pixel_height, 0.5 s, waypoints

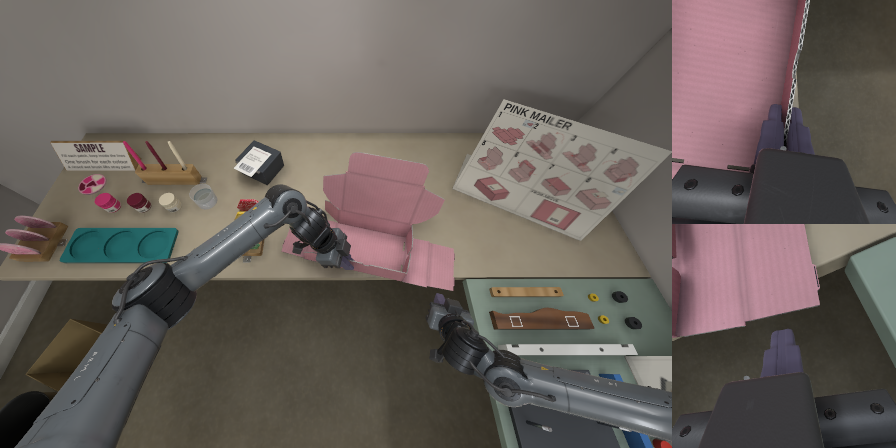R 293 743 152, 14 76 64, 97 2 -23, 0. L 36 704 246, 48 86 -15, -23 -4 -97, 7. Base. Head 0 62. Camera 752, 0 88 47, 100 0 0

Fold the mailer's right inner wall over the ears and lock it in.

R440284004501500499500 L348263048500500501493 B500500500 E497498
